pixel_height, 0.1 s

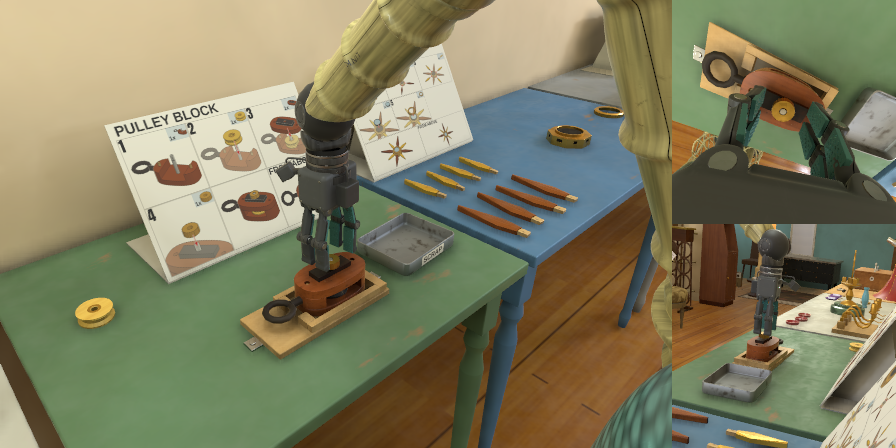R -16 460 719, 0 100 -1, 64 0 77, 57. Camera 569, -1 50 87, 100 1 0

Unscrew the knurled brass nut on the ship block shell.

R329253097500500500486
